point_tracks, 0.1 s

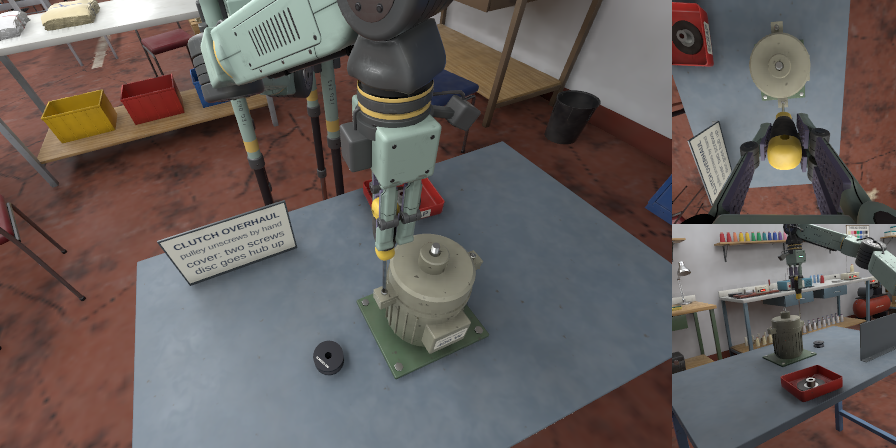R 63 -3 401, 8 67 73, 29 69 -66, 31. Base. Camera 628, -8 -67 -74
0: (391.0, 134.4, 0.312)
1: (378.6, 206.6, 0.417)
2: (395.1, 235.5, 0.384)
base: (0.000, 0.000, 0.000)

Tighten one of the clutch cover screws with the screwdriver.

0: (390.4, 136.7, 0.315)
1: (387.8, 209.7, 0.417)
2: (383.8, 234.6, 0.390)
